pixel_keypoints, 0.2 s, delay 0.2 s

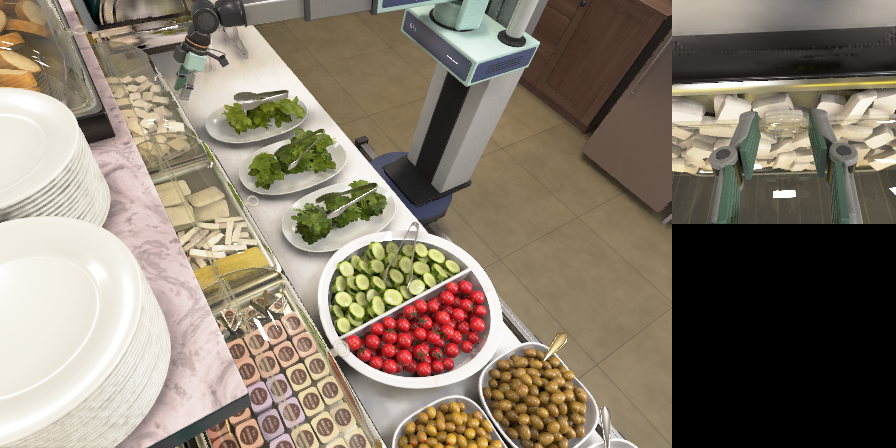R -456 -396 1275, -46 70 55, 51 71 -48, 38. Base. Camera 1717, 10 -60 -79

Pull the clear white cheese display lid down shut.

R361259522347306520353319524 B500500500
